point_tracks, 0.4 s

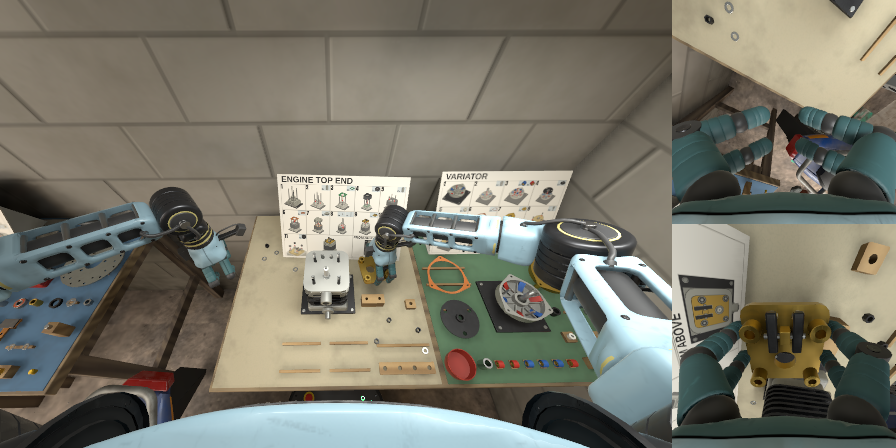R 131 134 704, -1 61 79, 22 77 -60, 80, tips 19 -47 131, 19 49 131, -19 49 131, -19 -47 131. L -286 114 575, 0 62 78, 50 68 -54, 24, tips 19 20 109, 19 -20 109, -19 -20 109, -19 19 109. Base. Head 0 52. Camera 1526, 0 -62 -79
0: (383.6, 245.1, 0.609)
1: (371.7, 252.0, 0.734)
2: (382.1, 280.2, 0.674)
3: (0.019, -0.047, 0.131)
4: (0.019, 0.049, 0.131)
5: (-0.019, 0.049, 0.131)
6: (-0.019, -0.047, 0.131)
10: (201.8, 241.3, 0.481)
11: (225.6, 274.2, 0.563)
12: (221.6, 260.7, 0.587)
13: (0.019, 0.020, 0.109)
14: (0.019, -0.020, 0.109)
15: (-0.019, -0.020, 0.109)
16: (-0.019, 0.019, 0.109)
base: (0.000, 0.000, 0.000)
head: (-0.001, 0.901)

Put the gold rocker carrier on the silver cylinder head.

0: (391.5, 213.3, 0.511)
1: (371.5, 232.4, 0.626)
2: (394.5, 252.9, 0.585)
3: (0.019, -0.023, 0.129)
4: (0.019, 0.012, 0.127)
5: (-0.019, 0.012, 0.127)
6: (-0.019, -0.012, 0.126)
10: (201.9, 241.3, 0.481)
11: (225.7, 274.2, 0.563)
12: (221.6, 260.6, 0.587)
16: (-0.019, 0.020, 0.109)
